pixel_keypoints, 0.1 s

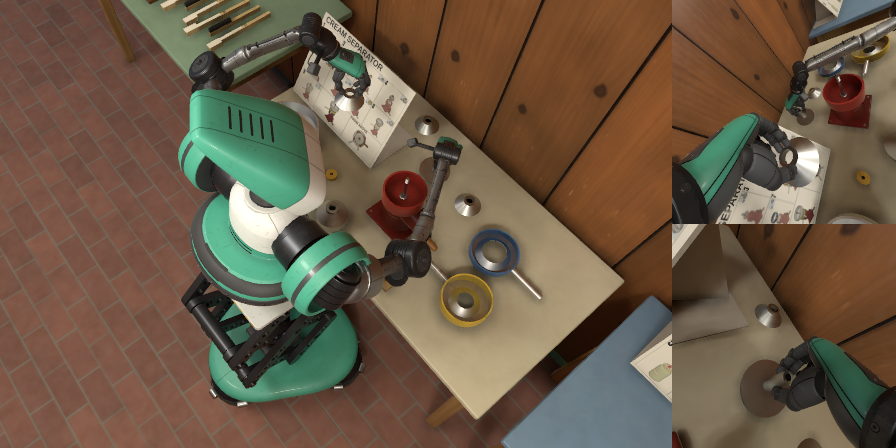R 322 -198 1724, -3 45 89, 35 -83 43, 15, tips 15 29 125, 21 61 126, 4 58 126, -12 54 122, -28 56 109. L 39 -363 1493, -1 45 89, -99 -9 4, 26, tips 15 -25 124, 22 -67 126, 4 -66 125, -12 -60 122, -28 -62 110. Base. Camera 1502, 1 -45 -89

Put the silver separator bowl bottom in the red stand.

R608372500600409502601402498t501519495i499488497m500497498r500500500l500498500 L515254500508300499519302500t502483496i499511497m501506498r500499500l500499500 B500500500
